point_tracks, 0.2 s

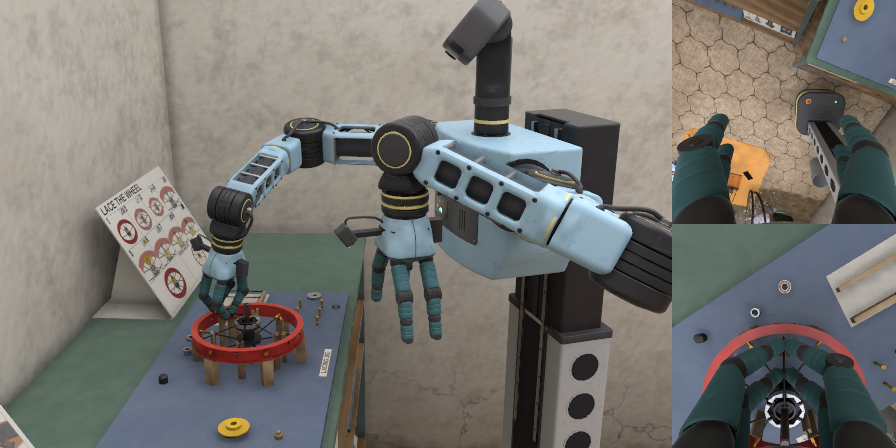R -227 167 1409, -13 91 40, 58 -26 78, 0, tips 19 -6 131, 19 8 131, -19 8 131, -19 -8 131. L 90 113 939, 2 95 30, -24 -28 93, 112, tips 19 66 131, 19 -66 131, -19 -66 131, -19 66 131. Base. Camera 683, -2 -95 -30
0: (225.2, 253.3, 1.361)
1: (217.2, 308.9, 1.401)
2: (224.3, 305.4, 1.417)
3: (0.019, -0.006, 0.131)
4: (0.019, 0.008, 0.131)
5: (-0.019, 0.008, 0.131)
6: (-0.019, -0.008, 0.131)
10: (403.8, 222.1, 0.903)
11: (388.0, 290.2, 1.000)
12: (420.6, 329.9, 0.878)
13: (0.019, 0.066, 0.131)
14: (0.019, -0.066, 0.131)
15: (-0.019, -0.066, 0.131)
16: (-0.019, 0.066, 0.131)
base: (0.000, 0.000, 0.000)

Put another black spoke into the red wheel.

0: (225.0, 256.5, 1.363)
1: (217.0, 312.0, 1.403)
2: (224.1, 308.4, 1.419)
3: (0.019, -0.004, 0.130)
4: (0.019, 0.005, 0.129)
5: (-0.019, 0.005, 0.130)
6: (-0.019, -0.005, 0.129)
10: (403.8, 222.0, 0.903)
11: (387.9, 290.1, 1.000)
12: (420.5, 329.7, 0.878)
